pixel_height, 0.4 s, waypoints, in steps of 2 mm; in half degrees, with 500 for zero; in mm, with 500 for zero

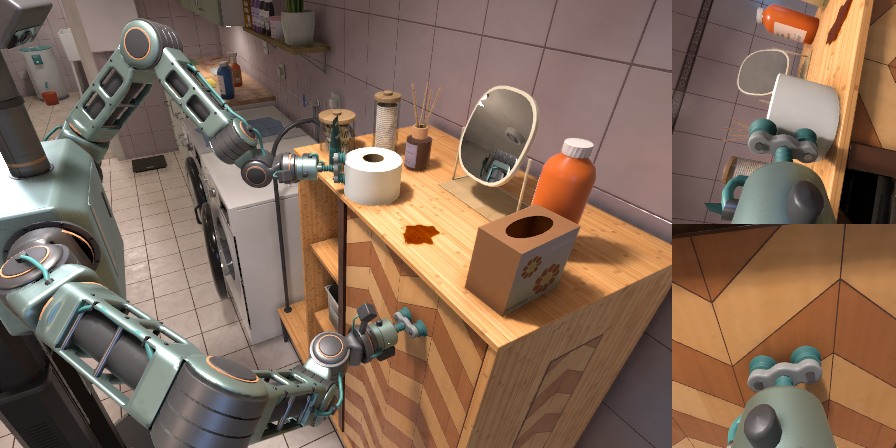R 154 583 548, 89 0 46, 45 -17 -88, 0. L 18 384 807, 100 0 -1, 0 100 1, 0. Camera 1646, 0 55 84, 100 0 0

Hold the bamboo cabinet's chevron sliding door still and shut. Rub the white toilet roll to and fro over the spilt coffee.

R417319532501500500500 L356169640500499500500
